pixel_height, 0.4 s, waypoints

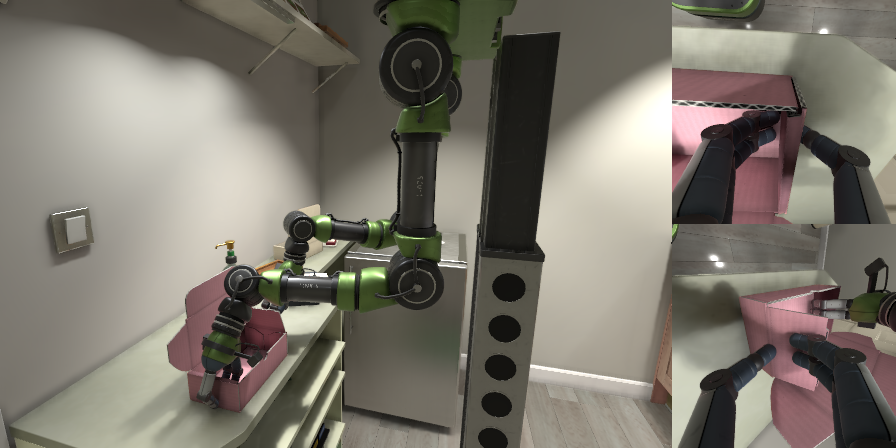R -164 437 882, -34 70 -63, -16 -70 -69, 15, tips 0 -17 146, 12 14 146, -12 16 146. L -243 522 674, -14 99 3, -35 -2 -94, 11, tips 0 14 142, 12 -13 144, -12 -15 145. Base. Camera 540, 0 23 97, 100 0 0

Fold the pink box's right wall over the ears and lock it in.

R269320088497497501531t500487500i500524501m500512500 L218401009500500500503t500497498i500487507m500500501 B500500500
